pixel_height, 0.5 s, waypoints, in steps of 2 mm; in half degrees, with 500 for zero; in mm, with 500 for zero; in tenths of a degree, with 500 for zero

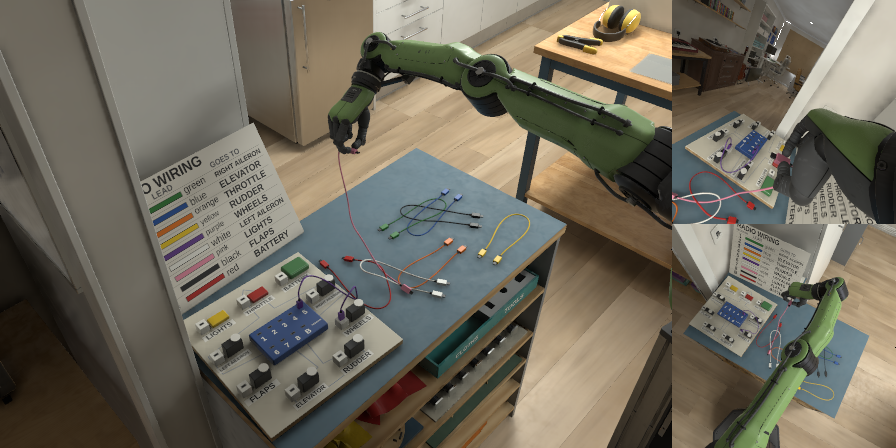R -3 764 1105, -7 96 -26, -66 -24 -71, 2, tips 17 34 106, 19 57 109, 6 44 64, -10 42 57. Base. Camera 1941, -3 66 75, 100 4 0

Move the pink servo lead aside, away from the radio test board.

R346147592501504504498t500502499i501495497m500500500r500499500 B500500500
